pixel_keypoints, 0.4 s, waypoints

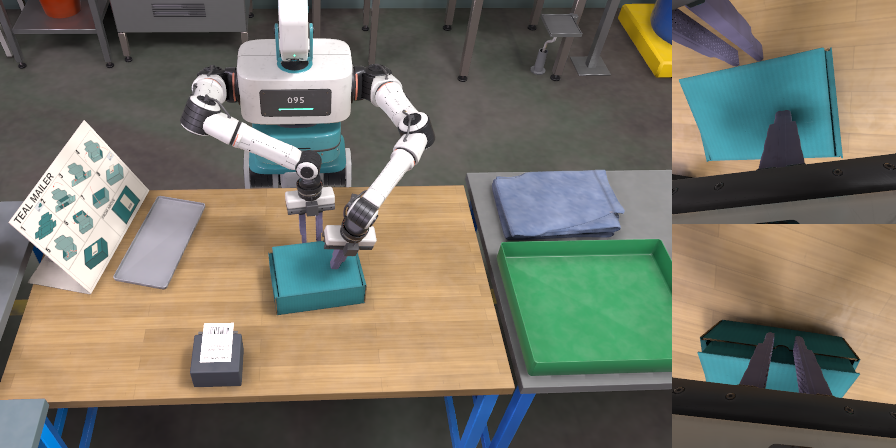R -70 45 1847, 0 77 64, 98 -12 14, 30. L -2 108 1775, -26 52 82, 96 3 29, 0. Base. Camera 1491, 2 -67 -74

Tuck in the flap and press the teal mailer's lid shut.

R454446493450500492467496491 L509532509502563509493563507 B500500500
